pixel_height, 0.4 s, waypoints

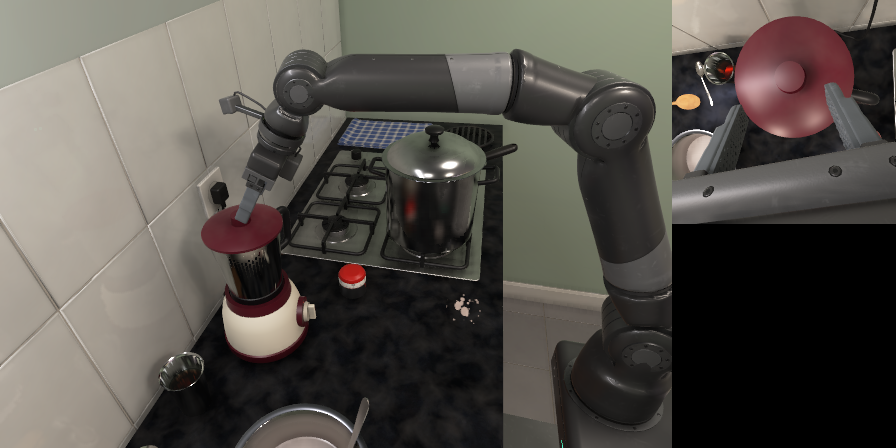R -170 389 612, -49 87 7, 15 1 99, 75. Camera 729, -4 59 81, 100 7 0

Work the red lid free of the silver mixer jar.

R243203330500500500487
